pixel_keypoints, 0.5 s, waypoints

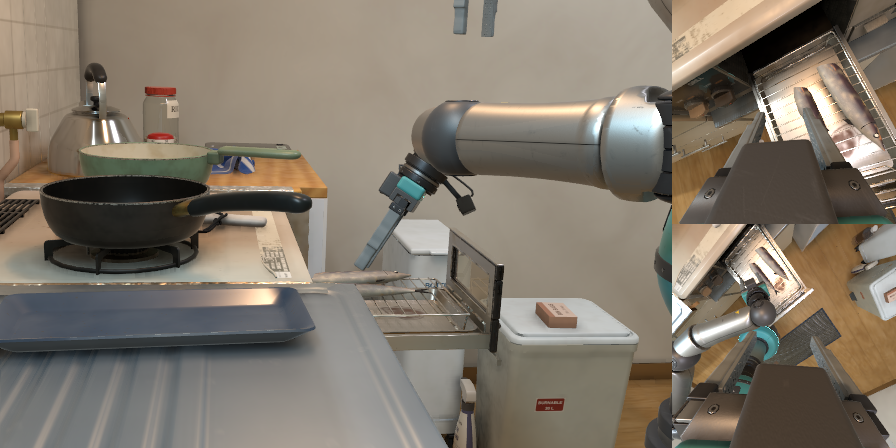R 208 -295 1152, -4 98 22, 60 -15 79, 80. L 45 54 1163, -55 83 9, 15 -1 99, 55. Camera 1061, 4 -98 -21

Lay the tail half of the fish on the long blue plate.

R643110500 L570434521536526534539548538
